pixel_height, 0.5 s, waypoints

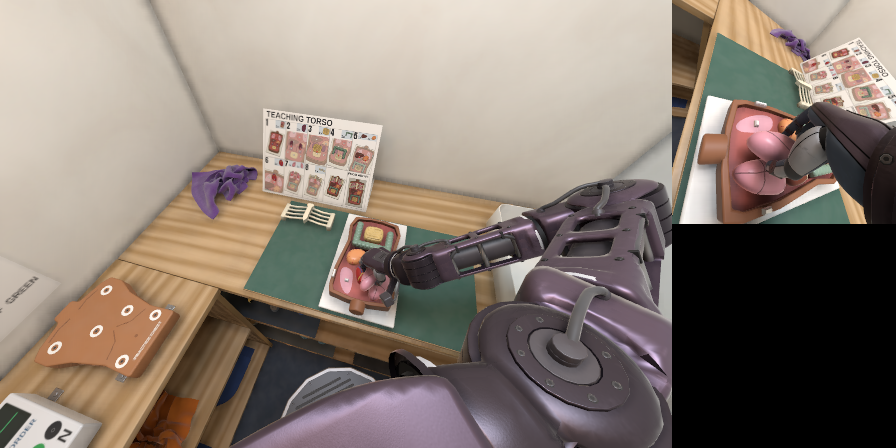R 88 568 267, 0 100 0, -63 0 78, 22, tips 12 15 104, 12 61 105, 6 38 53, -8 36 48, -19 35 43. Base. Camera 676, 0 79 61, 100 0 0

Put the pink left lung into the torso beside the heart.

R346286098500433501485t500509499i501491499m500500501r500500500l500500500 B500500500
